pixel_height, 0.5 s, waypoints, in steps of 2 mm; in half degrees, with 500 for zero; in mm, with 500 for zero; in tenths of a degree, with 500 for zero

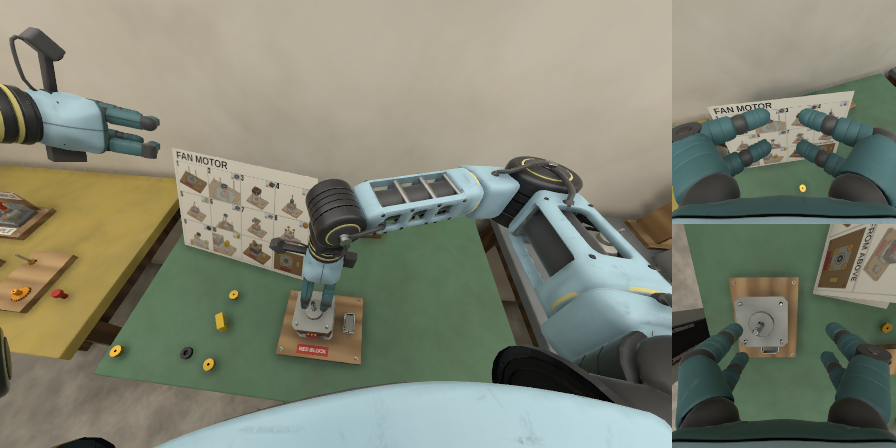R -35 439 189, -16 99 2, 11 0 99, 86, tips 19 -51 131, 19 52 131, -19 52 131, -19 -50 131. L -301 205 349, 35 57 74, 90 0 -43, 24, tips 19 20 109, 19 -20 109, -19 -20 109, -19 20 109. Base. Camera 1442, 0 79 61, 100 0 0

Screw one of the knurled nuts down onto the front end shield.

R342227501507500560460t500523500i500480500m500480500r500522500 L155131619500500500500t500500500i500500500m500500500r500500500 B501500500
